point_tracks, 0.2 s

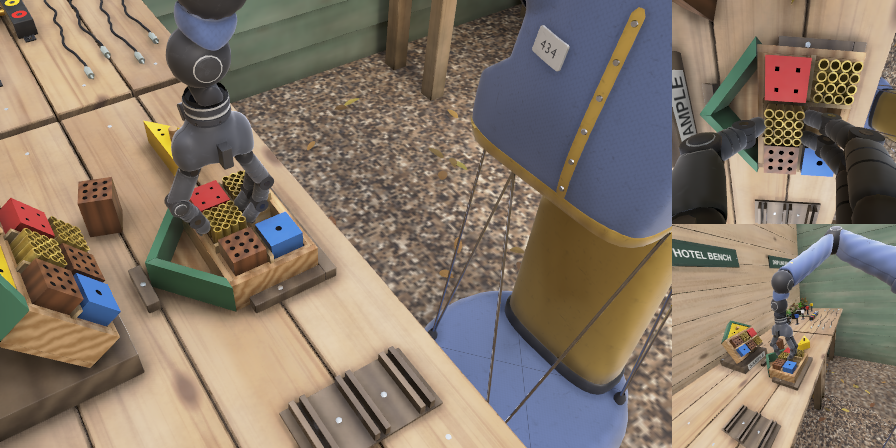R -165 -16 987, 0 71 71, 84 -37 38, 47, tips 0 -35 176, 15 34 178, -15 34 178. Camera 797, 1 -69 -72
0: (212.7, 148.2, 0.903)
1: (202.1, 220.7, 0.975)
2: (243.1, 204.1, 1.000)
3: (0.000, -0.035, 0.176)
4: (0.015, 0.034, 0.178)
5: (-0.015, 0.034, 0.178)

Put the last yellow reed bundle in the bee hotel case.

0: (212.7, 148.8, 0.904)
1: (201.7, 221.3, 0.975)
2: (243.3, 204.4, 1.001)
3: (0.000, -0.037, 0.176)
4: (0.015, 0.036, 0.178)
5: (-0.015, 0.036, 0.178)
